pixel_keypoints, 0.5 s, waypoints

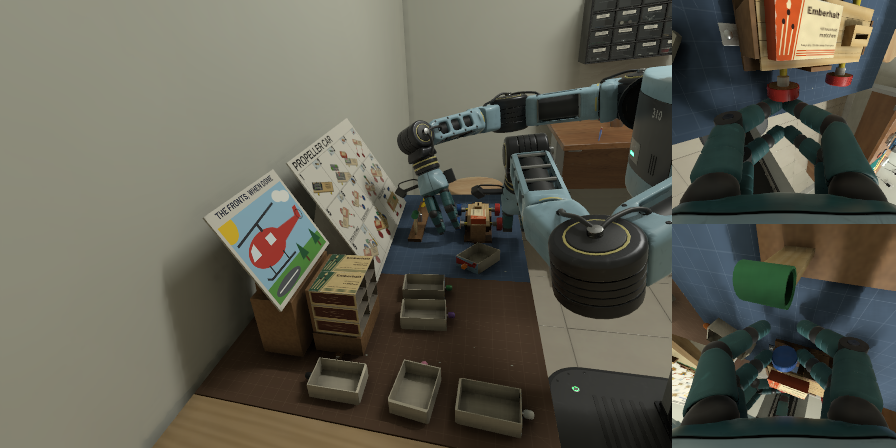R 266 2 914, 35 94 -2, 34 -11 93, 26, tips 19 -21 131, 19 21 131, -19 21 132, -19 -20 131. L 400 -3 861, 28 56 78, 21 -83 52, 0, tips 18 5 130, 19 -8 131, -19 -6 130, -19 7 130. Base. Camera 450, -14 -90 -41

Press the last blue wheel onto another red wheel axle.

R593429500610502492611498508t500492500i500508500m500503499r500494500 L682446502t500495498i500508497m500509496r500491497 B500499500
